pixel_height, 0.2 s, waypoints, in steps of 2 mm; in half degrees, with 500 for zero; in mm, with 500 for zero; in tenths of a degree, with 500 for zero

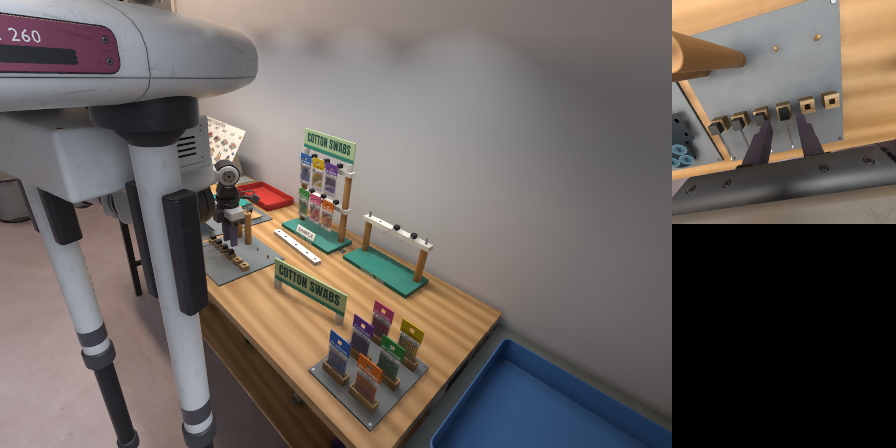R -286 548 911, 1 100 0, 71 -1 -70, 34. Base. Camera 1404, 4 45 89, 100 -10 0

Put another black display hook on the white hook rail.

R229240426 B500500500
